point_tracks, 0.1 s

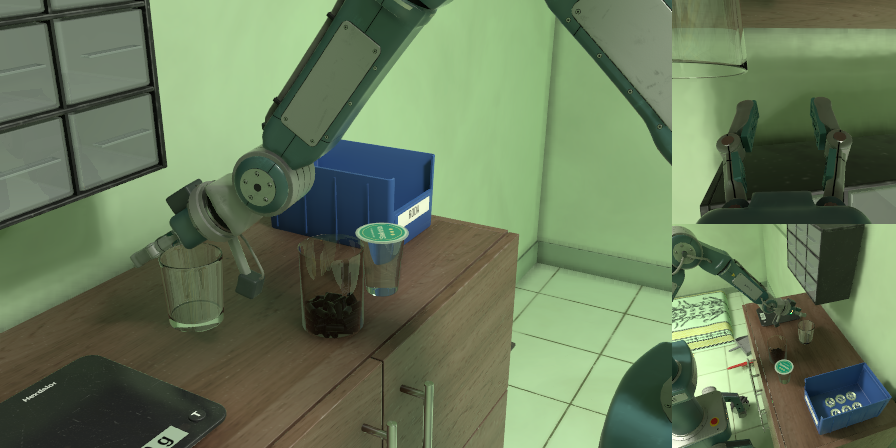R -217 31 911, -76 41 51, -38 35 -85, 37. Camera 489, -2 -93 -38
0: (221.1, 207.1, 0.850)
1: (165.5, 240.4, 0.935)
2: (137.3, 258.8, 0.886)

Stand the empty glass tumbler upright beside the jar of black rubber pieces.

0: (244.4, 206.1, 0.856)
1: (188.8, 238.7, 0.943)
2: (161.1, 256.7, 0.895)
